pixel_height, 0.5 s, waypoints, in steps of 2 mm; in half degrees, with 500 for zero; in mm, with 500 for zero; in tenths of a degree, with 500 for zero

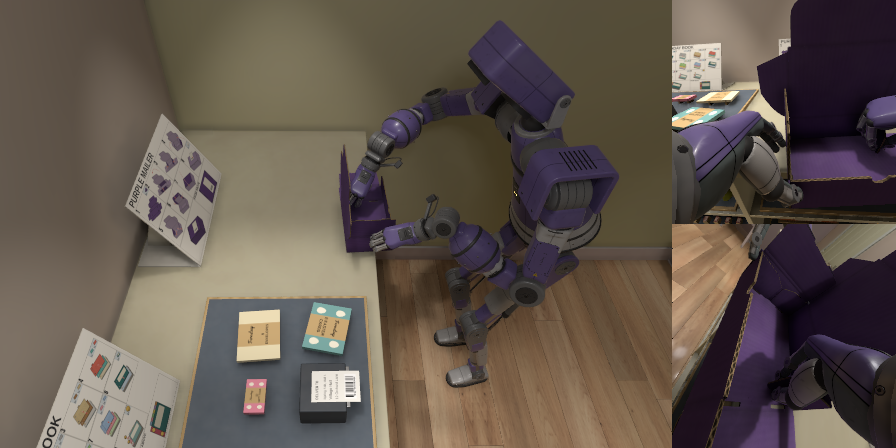R 75 1188 1176, -29 95 12, -37 0 -93, 0, tips 19 36 125, 26 48 124, 3 49 124, -12 50 121. L 165 1144 981, -24 85 46, 94 9 33, 63, tips 15 -8 125, 20 -87 125, 4 -85 125, -12 -83 122. Base. Camera 2048, 1 74 67, 100 -1 0

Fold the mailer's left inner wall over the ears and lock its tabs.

R354205421502500498500t500530486i494488494m501494498r501499500 L384235456484498515498t500500500i501503500m500501500r500503500 B500500500
